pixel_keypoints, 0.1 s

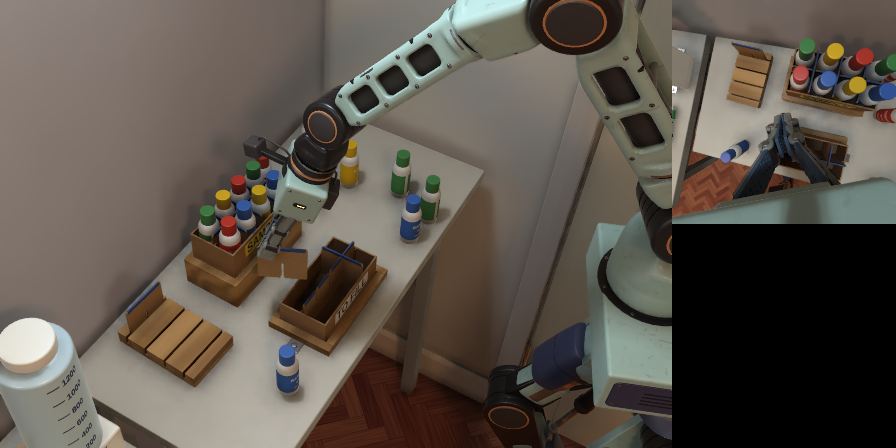R -101 34 1315, -36 61 70, 7 -73 68, 1. Camera 1153, 3 -68 -74

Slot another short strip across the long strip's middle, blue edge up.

R476452502448529506452518504
